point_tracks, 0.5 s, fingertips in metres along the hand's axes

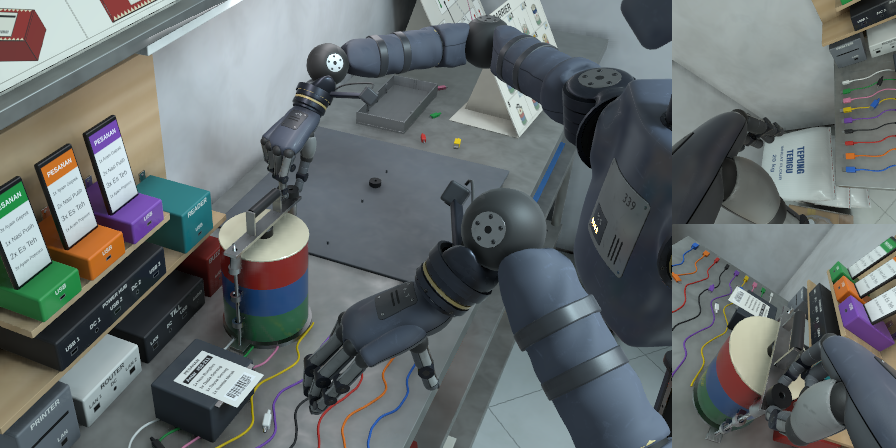R -76 -62 1416, -7 88 46, -57 34 -75, 10, tips 16 30 124, 15 67 125, 7 43 65, -10 41 57, -21 40 52. L 38 161 830, -2 83 56, 100 -3 8, 96, tips 15 12 123, 21 -106 124, 4 -106 125, -13 -107 122, -28 -104 102. Base. Camera 973, 2 -83 -56
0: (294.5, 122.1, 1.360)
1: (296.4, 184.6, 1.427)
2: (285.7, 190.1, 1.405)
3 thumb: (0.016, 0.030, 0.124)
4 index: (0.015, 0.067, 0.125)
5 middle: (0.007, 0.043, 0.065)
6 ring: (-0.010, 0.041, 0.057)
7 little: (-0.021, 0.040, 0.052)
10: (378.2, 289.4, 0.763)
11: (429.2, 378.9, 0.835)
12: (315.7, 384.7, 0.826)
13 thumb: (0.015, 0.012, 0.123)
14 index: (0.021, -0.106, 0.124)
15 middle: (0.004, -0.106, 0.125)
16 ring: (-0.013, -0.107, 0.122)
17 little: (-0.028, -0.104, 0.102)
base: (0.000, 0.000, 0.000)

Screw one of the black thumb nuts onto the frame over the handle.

0: (294.7, 122.4, 1.363)
1: (297.0, 187.6, 1.419)
2: (285.5, 187.8, 1.415)
3 thumb: (0.016, 0.043, 0.120)
4 index: (0.017, 0.052, 0.121)
5 middle: (0.007, 0.044, 0.063)
6 ring: (-0.011, 0.042, 0.056)
7 little: (-0.021, 0.041, 0.051)
10: (378.0, 288.8, 0.763)
11: (428.9, 378.5, 0.835)
12: (315.5, 384.2, 0.826)
